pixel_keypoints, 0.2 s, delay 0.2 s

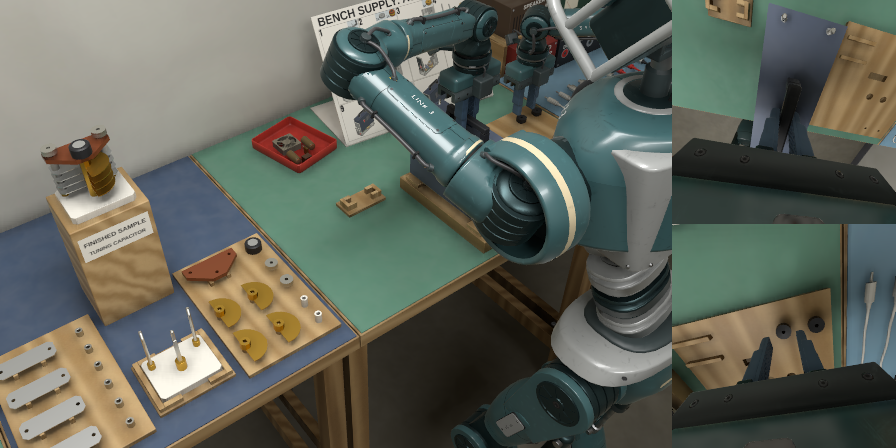R 437 -274 1704, 4 74 67, 82 -40 40, 34. L 247 -195 1400, 4 74 67, 82 -41 40, 14. Base. Camera 1001, -4 -74 -67

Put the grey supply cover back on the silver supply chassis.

R693254500677329500694317500 L633265501638340503617354498
